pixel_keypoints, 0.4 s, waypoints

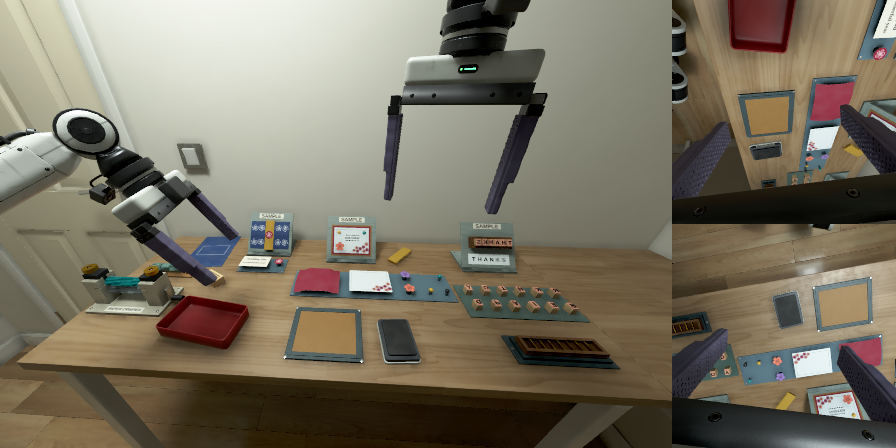R 148 -40 327, 0 88 47, -93 -17 32, 128. L -234 59 454, 48 72 50, -9 -52 85, 128. Base. Head 21 28. Camera 480, 0 -88 -47

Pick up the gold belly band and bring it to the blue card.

R621319499 L378471443434511445391594474 B500500500
